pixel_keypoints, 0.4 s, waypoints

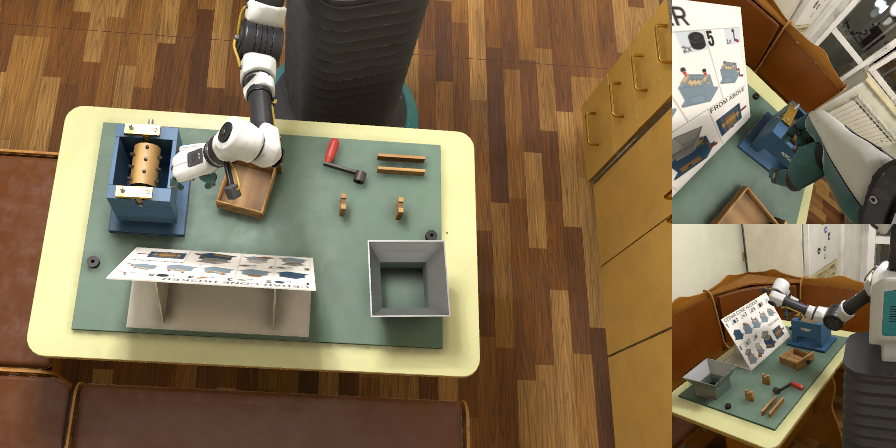R -309 -83 1704, -9 32 94, -99 6 -11, 28, tips 15 17 124, 15 76 126, 6 44 74, -10 41 66, -21 39 60. Base. Camera 1817, 8 -34 -94

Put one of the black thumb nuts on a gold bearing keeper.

R354409500371441500346442499t500500500i500500500m501500500r500500500l501500500 B493504566
